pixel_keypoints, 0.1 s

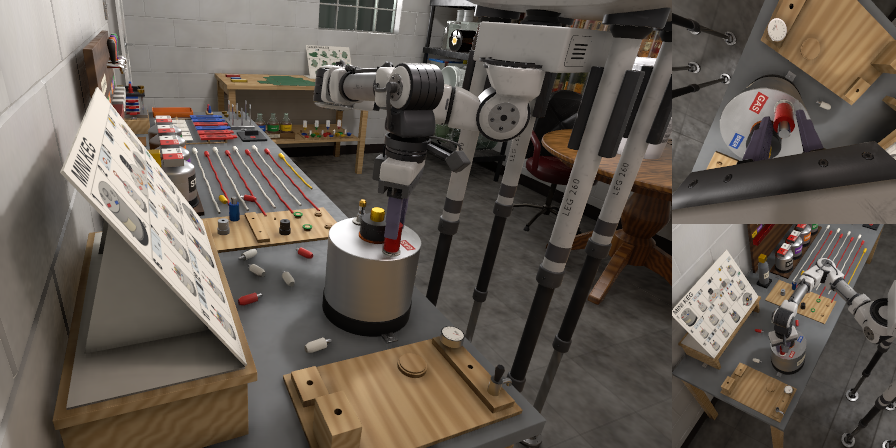R 99 4 721, -7 90 43, -37 37 -85, 34. Base. Camera 518, 7 -90 -43

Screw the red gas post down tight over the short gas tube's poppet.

R568398502553492502561512499 B500500500
